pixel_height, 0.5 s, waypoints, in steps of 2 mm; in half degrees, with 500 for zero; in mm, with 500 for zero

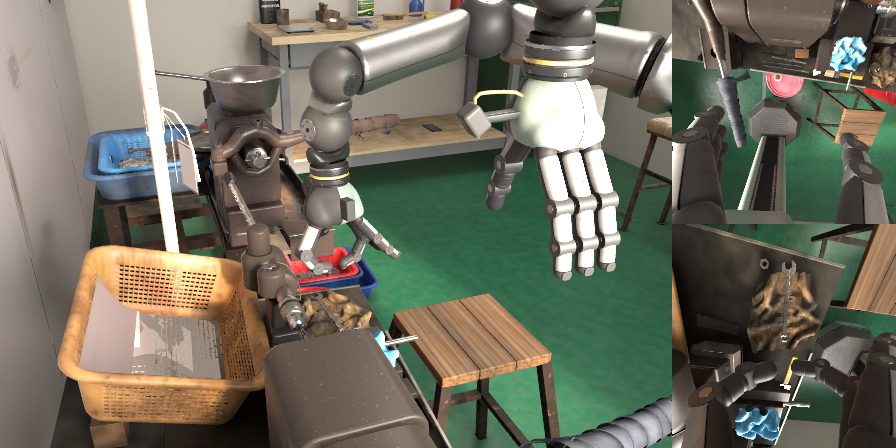R -8 484 851, 5 100 -7, 86 0 51, 14, tips 0 -17 129, 23 99 132, 0 15 131, -23 99 132. L 193 261 544, 0 100 0, -31 0 95, 126, tips 0 76 145, 23 -74 147, 0 -74 147, -23 -74 147. Camera 1342, -1 43 90, 100 2 0

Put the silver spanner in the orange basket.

R327250435508516504501t500500500i500503497m500500500r500503497 L535223540500500500500
